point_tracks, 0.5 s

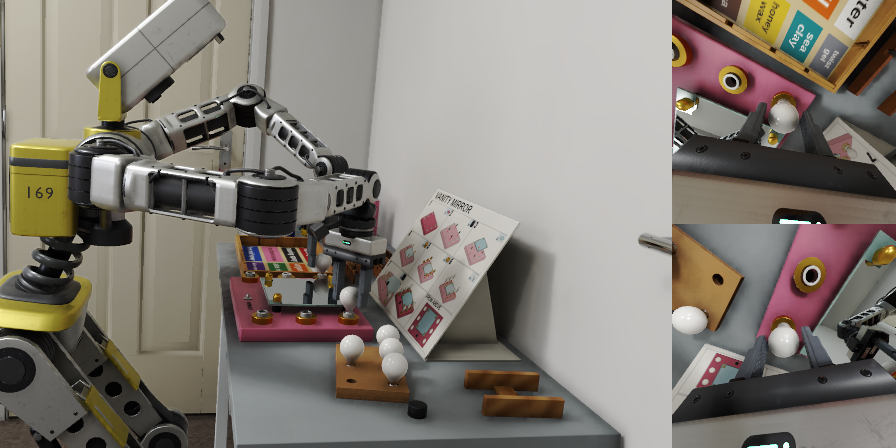R 26 136 1218, -8 98 18, -76 -18 62, 48. L -28 84 1471, -8 98 18, 89 -1 46, 48. Base. Camera 430, 8 -98 -18
0: (354.9, 233.2, 1.196)
1: (363.5, 300.6, 1.197)
2: (335.3, 291.5, 1.239)
10: (326.7, 207.8, 1.449)
11: (335.7, 259.7, 1.487)
12: (308.7, 260.7, 1.456)
base: (0.000, 0.000, 0.000)

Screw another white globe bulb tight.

0: (354.7, 233.2, 1.196)
1: (350.5, 300.4, 1.192)
2: (347.8, 291.7, 1.245)
10: (326.6, 207.7, 1.449)
11: (333.7, 261.8, 1.465)
12: (310.7, 258.4, 1.478)
